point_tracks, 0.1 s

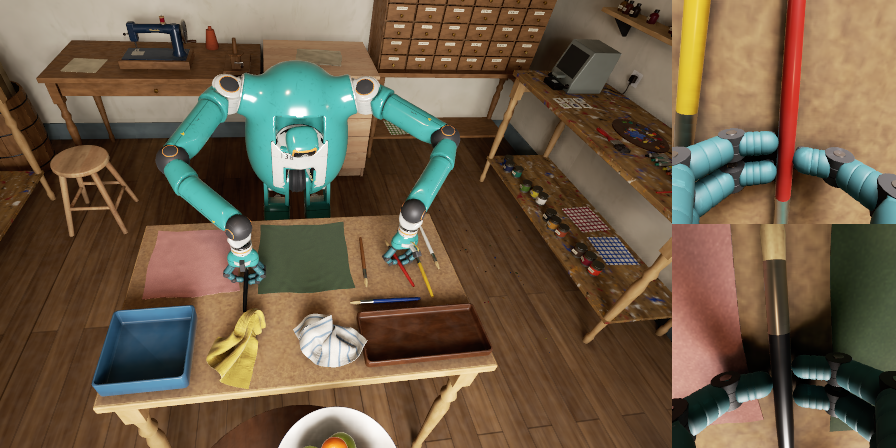R -280 179 1237, -6 72 69, 99 -4 14, 13, tips 0 -17 129, 12 14 130, -12 14 130. L 210 131 1336, -8 73 68, -93 19 -31, 10, tips 0 15 129, 12 -12 130, -12 -13 130. Base. Camera 1000, 7 -72 -69
0: (241.8, 254.6, 1.154)
1: (240.2, 280.5, 1.235)
2: (251.0, 279.8, 1.239)
3: (0.000, -0.017, 0.129)
4: (0.012, 0.014, 0.130)
5: (-0.012, 0.014, 0.130)
10: (404.4, 236.8, 1.255)
11: (393.3, 262.8, 1.332)
12: (401.2, 260.8, 1.341)
13: (0.000, 0.015, 0.129)
14: (0.012, -0.012, 0.130)
15: (-0.012, -0.013, 0.130)
base: (0.000, 0.000, 0.000)

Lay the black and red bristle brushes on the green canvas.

0: (241.8, 254.8, 1.155)
1: (242.4, 280.5, 1.236)
2: (248.9, 280.1, 1.239)
3: (0.000, -0.014, 0.128)
4: (0.012, 0.011, 0.130)
5: (-0.012, 0.011, 0.130)
10: (404.4, 237.0, 1.255)
11: (394.6, 262.6, 1.334)
12: (399.8, 261.3, 1.340)
13: (0.000, 0.012, 0.128)
14: (0.012, -0.009, 0.129)
15: (-0.012, -0.011, 0.129)
